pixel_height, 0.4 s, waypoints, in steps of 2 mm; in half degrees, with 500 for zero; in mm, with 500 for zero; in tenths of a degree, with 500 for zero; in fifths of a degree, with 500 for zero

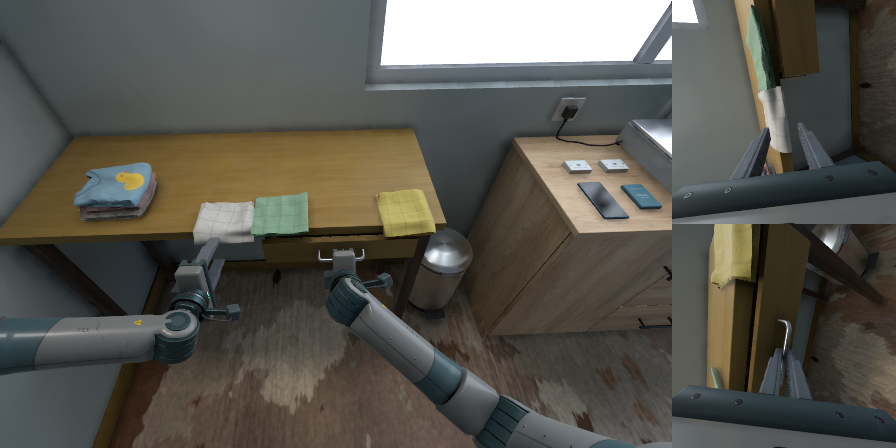R 15 723 503, -3 61 79, 3 79 -61, 10. L -290 647 470, -5 34 94, 1 94 -34, 51. Base. Head -3 49. Camera 1489, 0 75 66, 100 0 0

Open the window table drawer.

R344318383500500500490 L215252421 B500500500
